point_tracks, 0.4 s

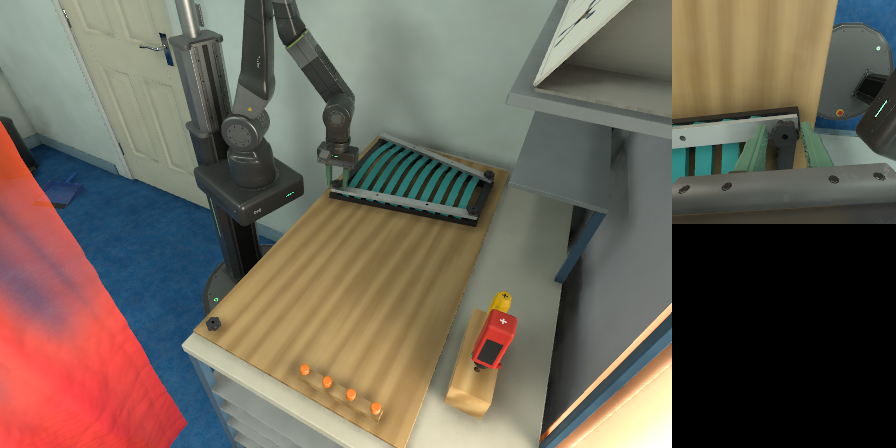R 4 -125 1159, -1 74 67, -95 -22 23, 38. Base. Camera 745, 1 -74 -67
0: (337.0, 146.6, 1.078)
1: (345.6, 183.4, 1.152)
2: (327.4, 179.6, 1.165)
base: (0.000, 0.000, 0.000)

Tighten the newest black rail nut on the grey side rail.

0: (336.7, 146.8, 1.079)
1: (344.0, 178.4, 1.172)
2: (328.5, 184.9, 1.146)
